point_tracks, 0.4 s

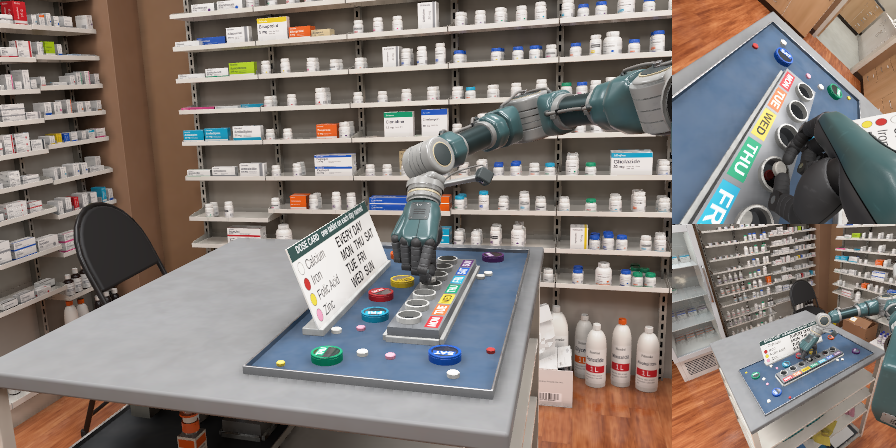R 155 99 1157, 5 98 21, -32 22 -92, 3, tips 18 34 106, 18 59 107, 7 44 68, -10 41 60, -22 40 55. Base. Camera 379, -5 -98 -21
0: (424.8, 212.1, 1.131)
1: (427.8, 279.2, 1.167)
2: (425.1, 283.2, 1.146)
3: (0.018, 0.034, 0.106)
4: (0.018, 0.059, 0.107)
5: (0.007, 0.044, 0.068)
6: (-0.010, 0.041, 0.060)
7: (-0.022, 0.040, 0.055)
base: (0.000, 0.000, 0.000)

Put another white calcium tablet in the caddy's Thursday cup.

0: (423.0, 213.6, 1.130)
1: (426.3, 280.4, 1.168)
2: (423.1, 285.1, 1.144)
3: (0.018, 0.031, 0.106)
4: (0.018, 0.062, 0.107)
7: (-0.021, 0.041, 0.054)
